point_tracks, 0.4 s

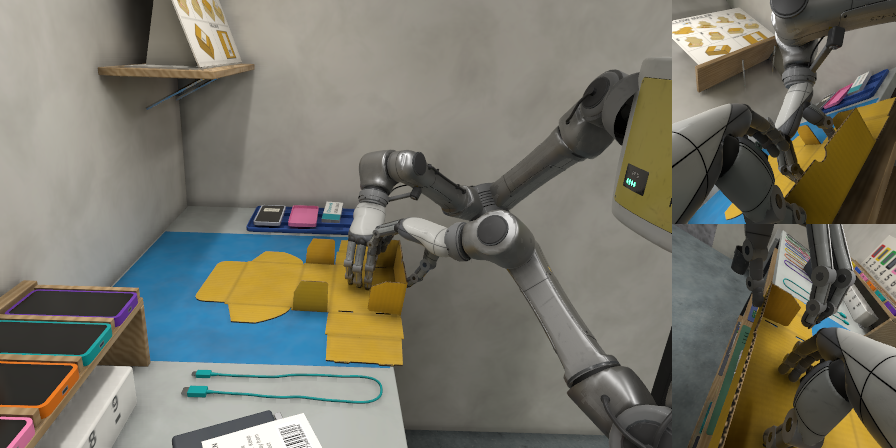R 70 106 1023, -4 94 34, -31 31 -90, 66, tips 12 10 134, 26 92 136, 6 92 135, -11 93 131. L 115 76 926, -44 66 61, 62 71 -32, 68, tips 12 -8 134, 25 -92 136, 7 -92 135, -11 -93 131. Base. Camera 1316, 3 -94 -34
0: (371.7, 219.8, 0.983)
1: (372.6, 265.0, 1.062)
2: (362.6, 281.3, 0.985)
3: (0.012, 0.010, 0.134)
4: (0.026, 0.092, 0.136)
5: (0.006, 0.092, 0.135)
6: (-0.011, 0.093, 0.131)
10: (429.5, 221.4, 0.852)
11: (410.1, 279.5, 0.912)
12: (379.8, 245.6, 0.940)
13: (0.012, -0.008, 0.134)
14: (0.025, -0.092, 0.136)
15: (0.007, -0.092, 0.135)
16: (-0.011, -0.093, 0.131)
base: (0.000, 0.000, 0.000)

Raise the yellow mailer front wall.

0: (371.7, 223.9, 0.986)
1: (373.0, 268.5, 1.066)
2: (363.0, 285.3, 0.988)
3: (0.012, 0.009, 0.133)
4: (0.026, 0.093, 0.136)
5: (0.007, 0.094, 0.136)
6: (-0.011, 0.092, 0.131)
10: (426.0, 212.9, 0.846)
11: (408.5, 272.2, 0.905)
12: (380.6, 240.8, 0.937)
13: (0.012, -0.009, 0.134)
14: (0.025, -0.088, 0.136)
15: (0.007, -0.088, 0.135)
16: (-0.011, -0.088, 0.131)
